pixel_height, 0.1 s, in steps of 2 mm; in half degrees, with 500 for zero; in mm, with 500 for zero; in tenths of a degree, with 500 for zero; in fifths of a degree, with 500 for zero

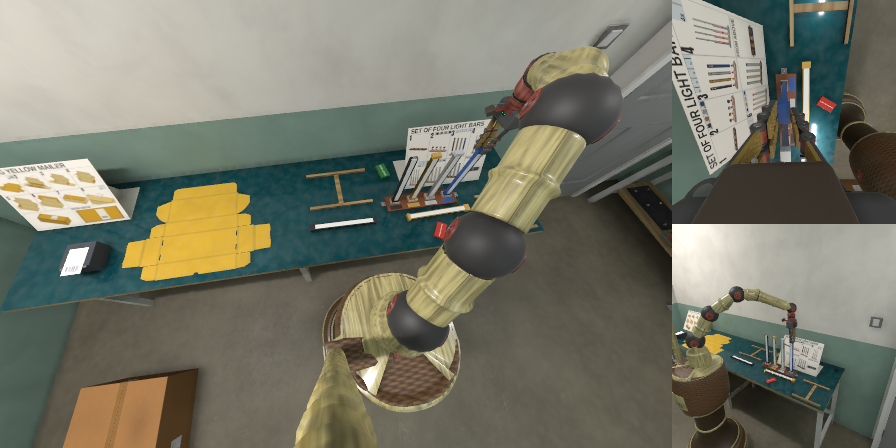R 563 641 634, 1 100 1, 15 1 -99, 19. Base. Head -9 64. Camera 1722, 0 90 43, 100 0 0

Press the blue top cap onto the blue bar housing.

R482147537499500500491 B500500500
